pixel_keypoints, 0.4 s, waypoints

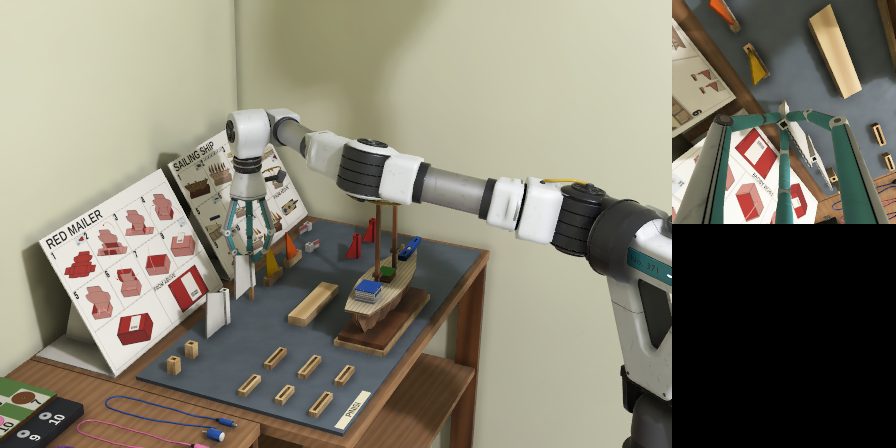R -187 70 2279, -1 91 41, 7 41 -91, 11, tips 0 -12 198, 9 5 198, -11 8 199. Base. Camera 1118, 1 -91 -41

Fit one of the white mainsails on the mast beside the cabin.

R427405473429481472429487475t500516494i479488490m523486489 B500500500
